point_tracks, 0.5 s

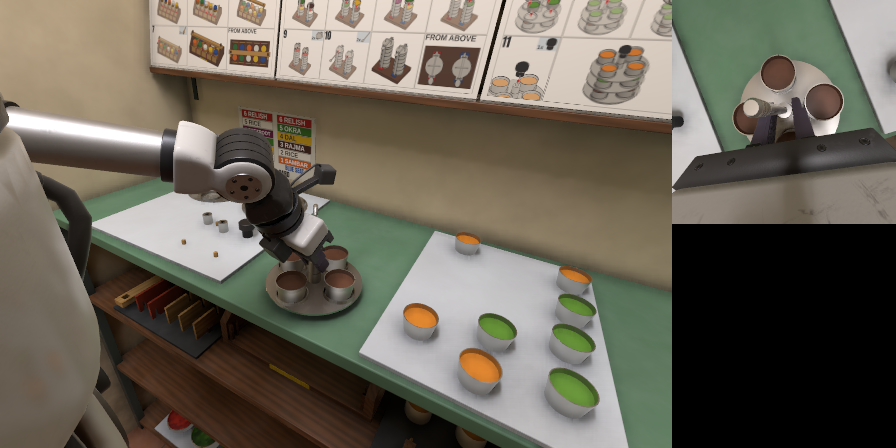R -36 60 530, 30 56 77, 77 33 -54, 22. Camera 364, 5 -88 -48
0: (282.3, 218.0, 0.437)
1: (304.1, 254.3, 0.541)
2: (323.1, 264.4, 0.519)

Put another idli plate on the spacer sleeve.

0: (272.7, 208.9, 0.418)
1: (295.1, 248.1, 0.524)
2: (317.8, 259.8, 0.498)
